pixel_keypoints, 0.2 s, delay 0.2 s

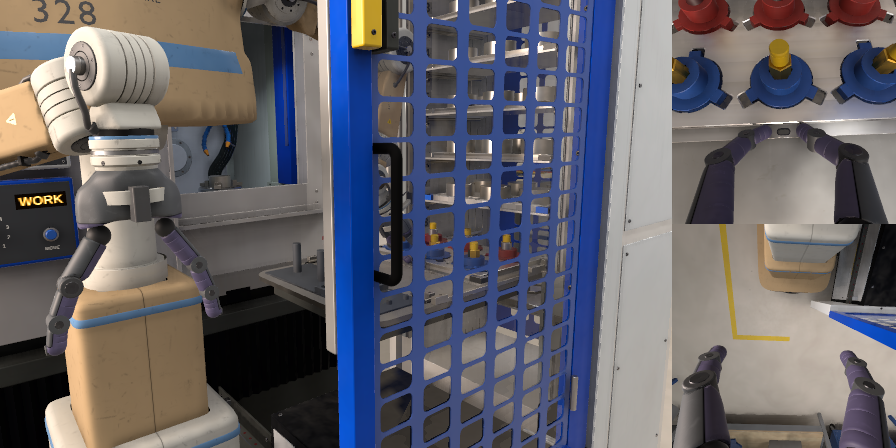R -190 94 493, 2 98 17, 81 -12 58, 126, tips 0 -74 146, 0 74 147. L 179 82 1163, 48 74 47, 59 12 -80, 27, tips 0 22 146, 0 -22 146. Base. Camera 304, -2 -98 -17

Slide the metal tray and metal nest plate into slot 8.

R296460501223670501377618501 L577495538610546539593541543t500501500i500499501 B500500500
